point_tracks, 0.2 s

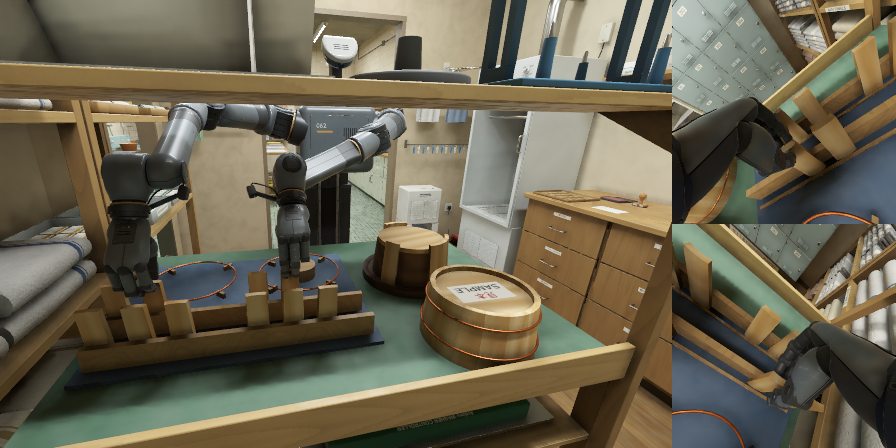R -360 123 585, -7 84 53, 20 54 -82, 22, tips 14 8 124, 24 46 119, 6 47 117, -13 40 67. L -101 96 652, 0 96 28, -22 -28 94, 15, tips 17 -30 123, 25 -60 125, 6 -63 125, -13 -40 67. Base. Camera 1227, 1 -95 -32
0: (129.9, 236.0, 0.521)
1: (151.1, 279.5, 0.603)
2: (144.5, 295.1, 0.568)
3: (0.014, 0.008, 0.124)
4: (0.024, 0.046, 0.119)
5: (0.006, 0.047, 0.117)
6: (-0.013, 0.040, 0.067)
10: (285.4, 213.5, 0.618)
11: (287.4, 264.3, 0.669)
12: (288.6, 271.1, 0.636)
13: (0.017, -0.030, 0.123)
14: (0.025, -0.060, 0.125)
15: (0.006, -0.063, 0.125)
16: (-0.013, -0.040, 0.067)
base: (0.000, 0.000, 0.000)

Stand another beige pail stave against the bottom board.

0: (130.7, 235.4, 0.525)
1: (151.5, 278.8, 0.606)
2: (145.0, 294.1, 0.572)
3: (0.014, 0.007, 0.124)
4: (0.024, 0.047, 0.119)
6: (-0.013, 0.040, 0.066)
10: (285.7, 213.9, 0.620)
11: (287.7, 265.2, 0.667)
12: (288.6, 270.6, 0.641)
13: (0.017, -0.033, 0.123)
14: (0.024, -0.055, 0.125)
15: (0.006, -0.058, 0.125)
16: (-0.013, -0.040, 0.066)
